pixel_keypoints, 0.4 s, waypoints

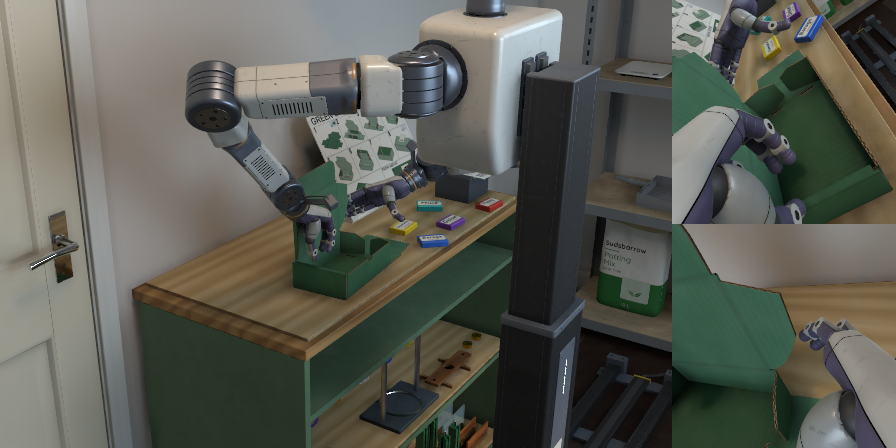R 76 -11 2173, -33 82 -47, -89 -11 44, 96, tips 15 -37 106, 21 130 107, 4 130 108, -12 131 104, -31 125 84. L -35 61 1971, 7 90 43, -46 41 -79, 31, tips 13 -27 123, 23 -73 125, 6 -73 124, -10 -41 60, -22 -40 54. Base. Camera 903, 0 -93 -38

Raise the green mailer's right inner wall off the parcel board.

R543411507561478517515474506t500500500i499500500m500500500r500500500l500501499 L487455518483536509491528509t501503501i500504500m500502500r500501506l500500504 B500500500
